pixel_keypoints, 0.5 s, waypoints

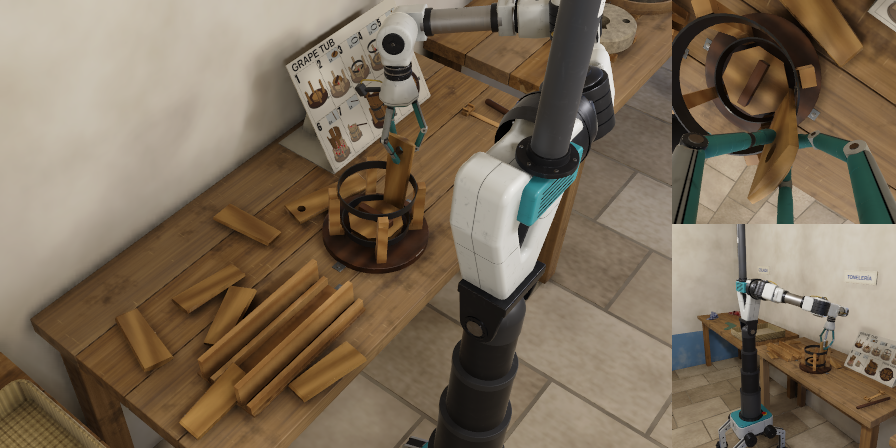R 148 -153 1948, 8 81 59, 60 -51 61, 6, tips 0 -16 198, 3 5 198, -5 5 198. Base. Camera 1459, 0 -70 -71

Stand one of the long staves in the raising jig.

R562330501560405500568395502t500499500i501500500m499500500
